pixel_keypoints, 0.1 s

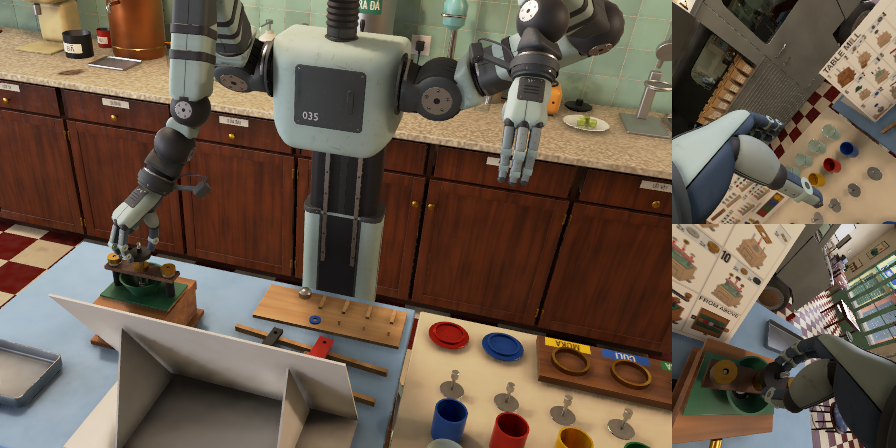R -352 48 1055, -5 85 52, -72 33 -61, 30, tips 12 19 104, 20 61 105, 5 61 105, -9 36 47. L 242 -88 831, -6 86 51, 25 -48 84, 81, tips 13 10 103, 18 -89 104, 3 -89 105, -11 -90 102. Base. Camera 776, 6 -86 -51

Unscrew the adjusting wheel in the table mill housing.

R296452500311532499298546501t501513497i500493498m500494498r500500500 L687281500669386500669427500 B500500500
